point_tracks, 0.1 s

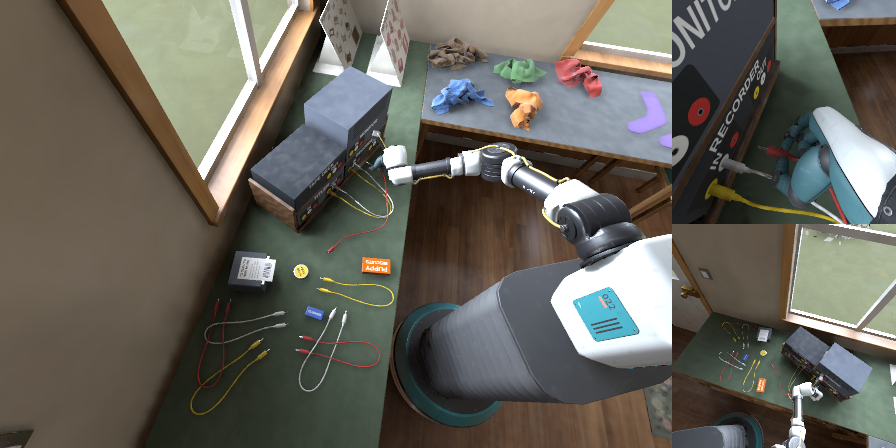R 151 -228 1264, -54 33 78, 60 -49 63, 1, tips 18 35 106, 20 56 107, 6 45 63, -10 43 56, -22 42 51. Base. Camera 1054, 3 -48 -88
0: (391.9, 152.5, 1.171)
1: (370.7, 168.3, 1.258)
2: (373.3, 166.4, 1.271)
3: (0.018, 0.035, 0.106)
4: (0.020, 0.056, 0.107)
5: (0.006, 0.045, 0.063)
6: (-0.010, 0.043, 0.056)
7: (-0.022, 0.042, 0.051)
base: (0.000, 0.000, 0.000)

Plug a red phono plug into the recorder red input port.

0: (390.0, 152.0, 1.189)
1: (368.0, 168.5, 1.268)
2: (370.4, 166.9, 1.282)
3: (0.019, 0.043, 0.102)
4: (0.021, 0.048, 0.102)
5: (0.006, 0.044, 0.063)
6: (-0.011, 0.043, 0.056)
7: (-0.021, 0.041, 0.052)
